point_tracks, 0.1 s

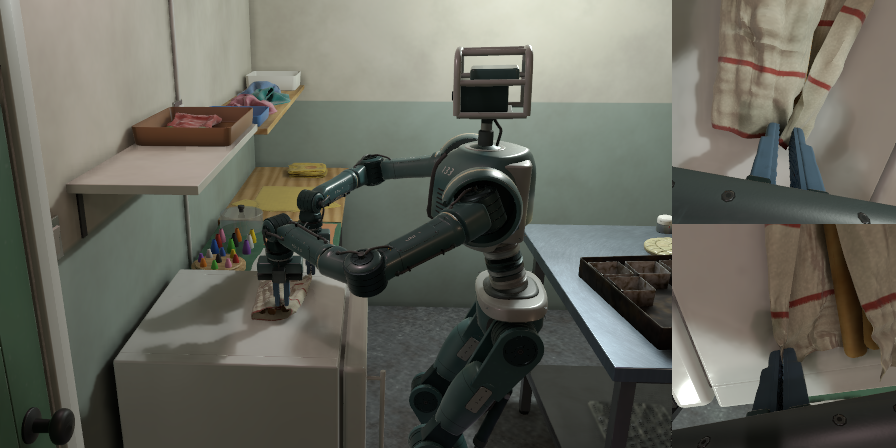R -73 134 1913, 0 95 32, -100 1 -2, 2. L -138 196 1686, 1 90 45, 100 0 -3, 12. Base. Camera 773, 0 -95 -32
0: (309.6, 230.1, 1.875)
1: (313.8, 269.0, 1.913)
2: (306.2, 269.0, 1.913)
10: (279.0, 258.6, 1.633)
11: (287.4, 299.4, 1.686)
12: (275.0, 299.3, 1.687)
base: (0.000, 0.000, 0.000)

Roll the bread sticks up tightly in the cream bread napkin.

0: (309.6, 230.1, 1.875)
1: (313.9, 269.0, 1.913)
2: (306.1, 269.0, 1.913)
10: (279.0, 258.5, 1.633)
11: (286.9, 299.4, 1.686)
12: (275.6, 299.3, 1.687)
